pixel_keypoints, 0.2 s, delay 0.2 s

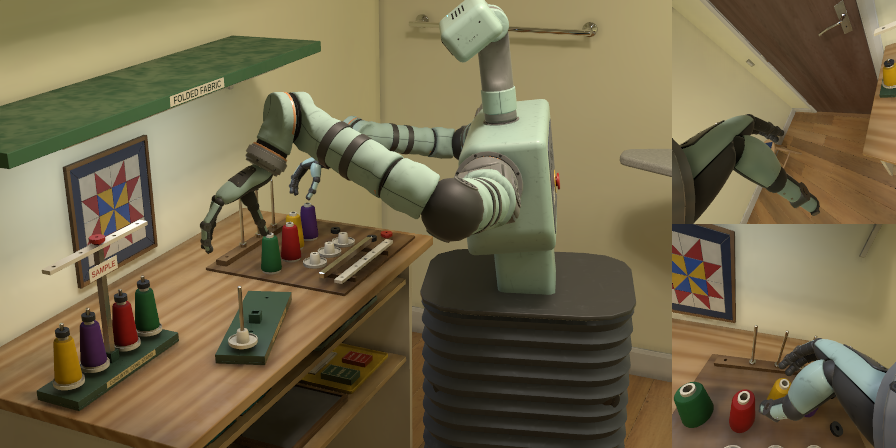R -84 -76 2481, -36 93 0, -63 -25 74, 47, tips 13 9 104, 18 69 105, 3 69 105. L -154 20 1566, 3 94 35, 84 -21 50, 81, tips 13 10 103, 18 -89 104, 3 -90 105. Base. Camera 948, -3 -94 -34

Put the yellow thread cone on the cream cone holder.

R487386525476457527463448526t500500500i500500500m500500500 L395407500 B500500500
